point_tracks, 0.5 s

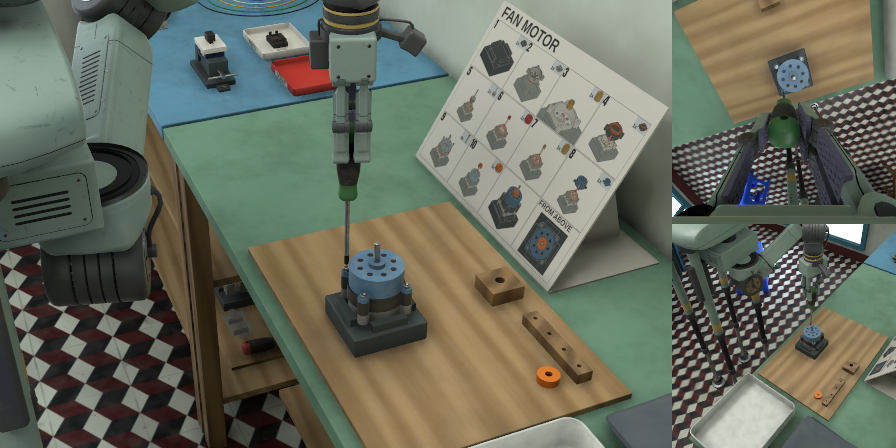R 17 -102 1206, 0 84 55, 6 55 -83, 31. Base. Camera 864, 0 -83 -55
0: (349.8, 45.9, 1.141)
1: (347.6, 128.9, 1.228)
2: (350.7, 149.1, 1.185)
base: (0.000, 0.000, 0.000)

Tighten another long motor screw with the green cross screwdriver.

0: (348.3, 45.2, 1.142)
1: (331.1, 134.8, 1.214)
2: (363.9, 140.5, 1.202)
